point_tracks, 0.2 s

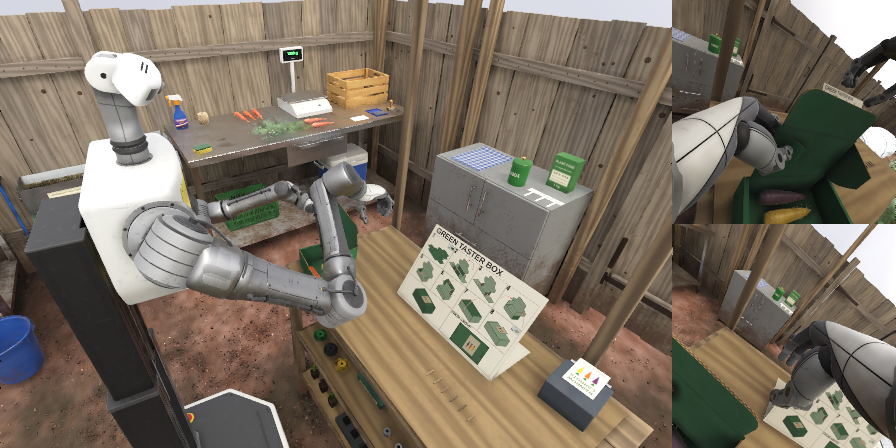R 120 -29 1203, 14 75 64, 79 -47 38, 48, tips 13 19 134, 25 83 135, 6 83 135, -12 83 132. L -5 15 1361, 39 84 -39, -90 25 -35, 1, tips 19 -48 130, 24 -65 134, 5 -65 133, -12 -65 131. Base. Camera 1822, 0 -82 -57
0: (369.2, 183.4, 1.126)
1: (364.1, 218.9, 1.190)
2: (380.0, 209.1, 1.216)
3: (0.013, 0.019, 0.134)
4: (0.025, 0.083, 0.135)
5: (0.006, 0.083, 0.135)
6: (-0.012, 0.083, 0.132)
10: (321.3, 200.3, 1.408)
11: (331.0, 227.7, 1.357)
12: (336.1, 226.3, 1.365)
13: (0.019, -0.048, 0.130)
14: (0.024, -0.065, 0.134)
15: (0.005, -0.065, 0.133)
16: (-0.012, -0.065, 0.131)
base: (0.000, 0.000, 0.000)

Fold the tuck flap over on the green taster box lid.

0: (361.9, 177.9, 1.162)
1: (357.3, 212.5, 1.227)
2: (372.8, 203.1, 1.253)
3: (0.014, 0.019, 0.134)
4: (0.025, 0.082, 0.136)
5: (0.006, 0.082, 0.135)
10: (321.5, 202.0, 1.409)
11: (331.0, 229.6, 1.359)
12: (335.9, 228.3, 1.366)
13: (0.017, -0.070, 0.119)
14: (0.022, -0.047, 0.126)
15: (0.006, -0.056, 0.130)
16: (-0.012, -0.061, 0.130)
